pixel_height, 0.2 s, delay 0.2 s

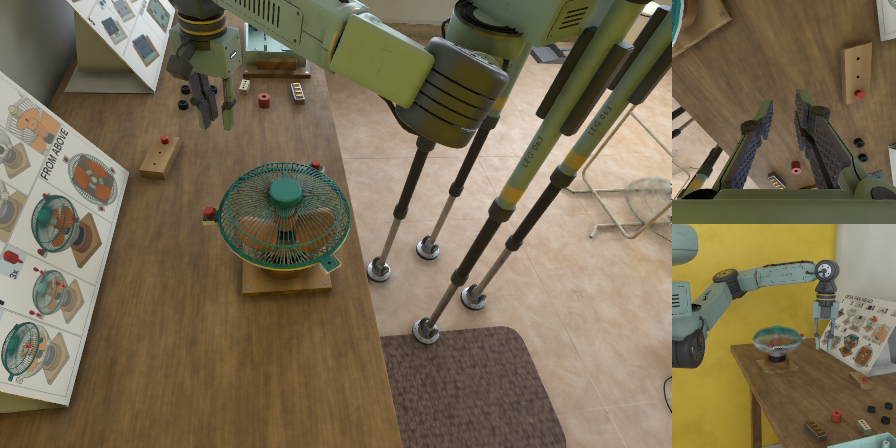R -157 433 574, 1 100 0, -95 1 32, 25. Base. Camera 575, 8 77 63, 99 -10 0

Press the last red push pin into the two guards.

R175111111499468501500 B500500500
